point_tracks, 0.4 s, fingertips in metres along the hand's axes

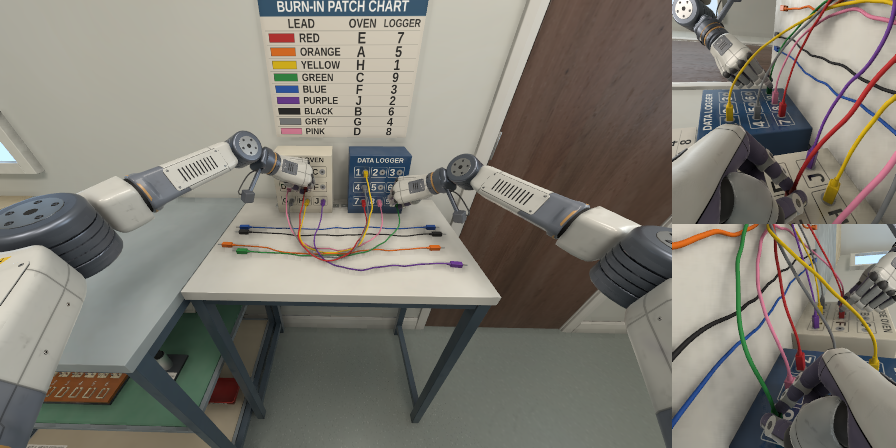R 195 -64 710, -6 19 98, -100 5 -7, 0, tips 24 40 124, 16 59 126, 7 44 70, -10 41 62, -21 40 56. L -95 -108 687, 9 19 98, -99 -8 11, 0, tips 24 -39 123, 16 -58 126, 7 -43 69, -10 -41 61, -22 -40 55. Base. Head 0 34. Camera 400, 0 -83 -56
0: (411.3, 190.2, 0.593)
1: (399.5, 202.7, 0.711)
2: (393.4, 203.0, 0.710)
3 thumb: (0.024, 0.040, 0.124)
4 index: (0.016, 0.059, 0.126)
5 middle: (0.007, 0.044, 0.070)
6 ring: (-0.010, 0.041, 0.062)
7 little: (-0.021, 0.040, 0.056)
10: (293.2, 171.5, 0.570)
11: (300.8, 187.7, 0.688)
12: (307.1, 188.1, 0.686)
13 thumb: (0.024, -0.039, 0.123)
14 index: (0.016, -0.058, 0.126)
15 middle: (0.007, -0.043, 0.069)
16 ring: (-0.010, -0.041, 0.061)
17 little: (-0.022, -0.040, 0.055)
base: (0.000, 0.000, 0.000)
head: (0.001, 0.599)

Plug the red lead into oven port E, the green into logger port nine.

0: (411.3, 190.7, 0.593)
1: (399.6, 203.0, 0.711)
2: (393.4, 203.3, 0.710)
3 thumb: (0.015, 0.043, 0.123)
4 index: (0.017, 0.052, 0.124)
5 middle: (0.006, 0.044, 0.067)
6 ring: (-0.010, 0.042, 0.060)
7 little: (-0.021, 0.041, 0.054)
10: (293.8, 171.9, 0.570)
11: (301.1, 187.9, 0.688)
12: (307.6, 188.2, 0.686)
13 thumb: (0.017, -0.045, 0.122)
14 index: (0.018, -0.048, 0.123)
15 middle: (0.007, -0.044, 0.065)
16 ring: (-0.010, -0.042, 0.057)
17 little: (-0.021, -0.041, 0.053)
head: (-0.001, 0.600)
